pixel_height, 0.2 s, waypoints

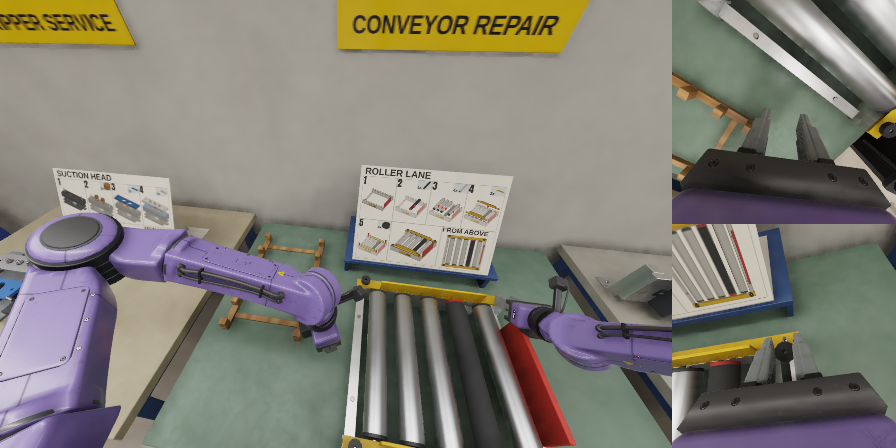R 463 571 298, 11 68 72, 99 0 -15, 27. L -18 556 199, 10 99 3, 28 0 -96, 38. Base. Camera 687, 0 69 73, 100 0 0

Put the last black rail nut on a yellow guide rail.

R503295116499500501487 L328336130500501500500
